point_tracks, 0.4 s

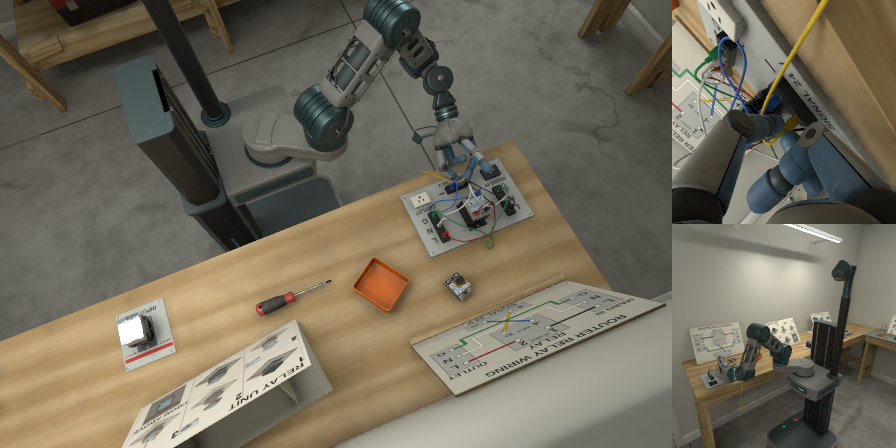R 339 -123 1203, 29 95 13, 93 -31 19, 1, tips 0 -12 159, -24 0 99, 0 8 154, -127 0 135. Base. Camera 1996, -7 -38 -92
0: (450.8, 132.8, 1.188)
1: (459.0, 177.8, 1.201)
2: (465.9, 175.5, 1.205)
3: (0.000, -0.012, 0.159)
4: (-0.024, 0.000, 0.099)
5: (0.000, 0.008, 0.154)
6: (-0.127, 0.000, 0.135)
base: (0.000, 0.000, 0.000)

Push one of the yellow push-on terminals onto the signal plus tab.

0: (450.8, 132.6, 1.186)
1: (459.1, 177.7, 1.199)
2: (465.7, 175.5, 1.203)
3: (0.000, 0.000, 0.153)
5: (0.000, -0.001, 0.149)
